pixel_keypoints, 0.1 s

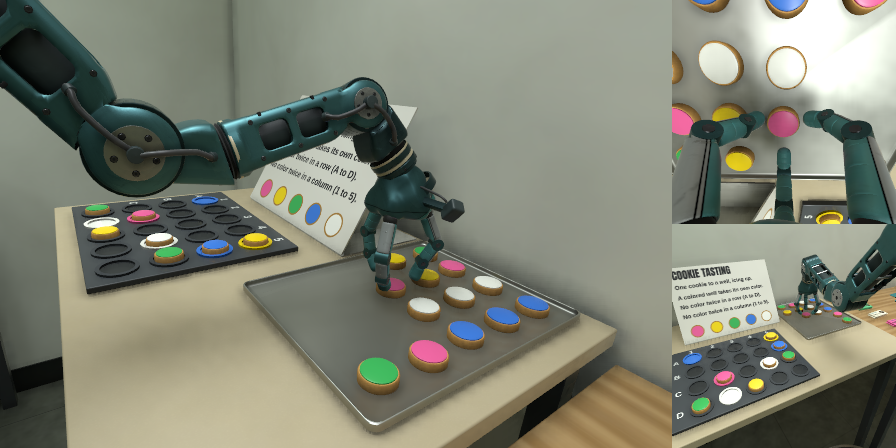R 84 70 593, -5 94 32, -99 -2 -12, 53, tips 0 -35 152, 30 17 153, -30 17 152. Base. Camera 296, 5 -94 -33

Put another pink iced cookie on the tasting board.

R562468507576581509532580510t500500500i498499500m500500500 B500500500
